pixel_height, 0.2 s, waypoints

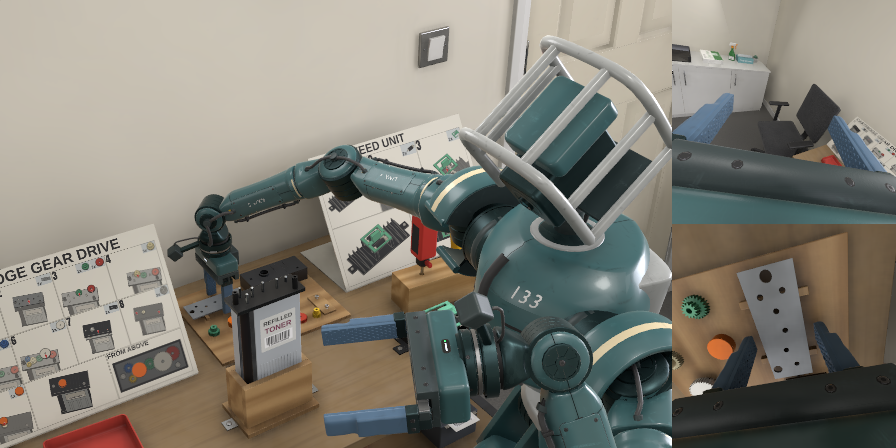R -251 1156 1612, -1 100 0, -54 0 84, 67. L -2 586 688, -99 11 -2, -3 -7 100, 110. Base. Camera 1184, 0 52 86, 100 0 0

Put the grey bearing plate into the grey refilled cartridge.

R218297028500500500468 L335376598 B500500500
